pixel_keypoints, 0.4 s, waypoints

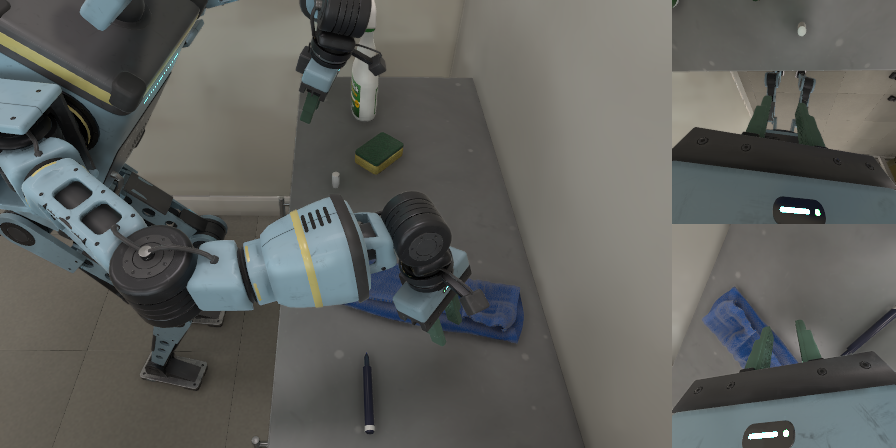R 162 151 762, 32 70 64, -63 66 -40, 32. L -47 -214 961, -29 55 78, -28 73 -62, 34. Camera 753, 1 -66 -75

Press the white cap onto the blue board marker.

R578607445595669455564693468 L511301533475372531486347529
